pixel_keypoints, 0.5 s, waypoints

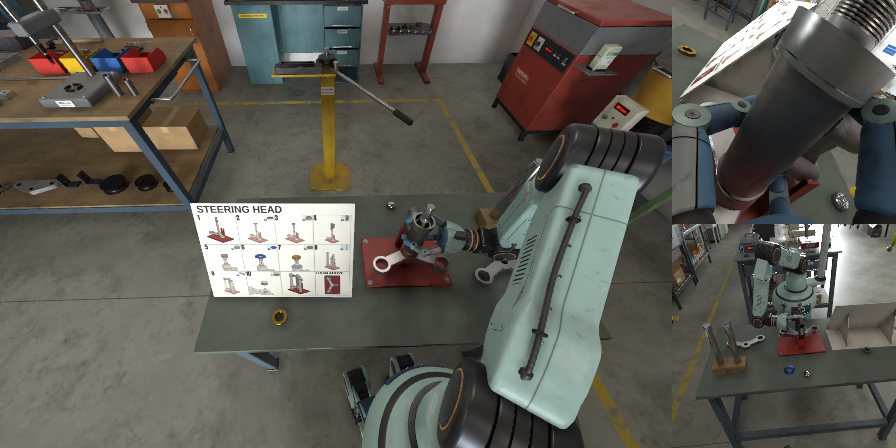R 203 25 691, -98 -12 14, 17 -80 57, 54, tips 0 -29 143, 39 14 144, -33 9 143. Base. Camera 734, 0 -59 -81

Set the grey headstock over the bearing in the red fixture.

R614518498570530494570494502t500498500i501501500m498501500 B500500500
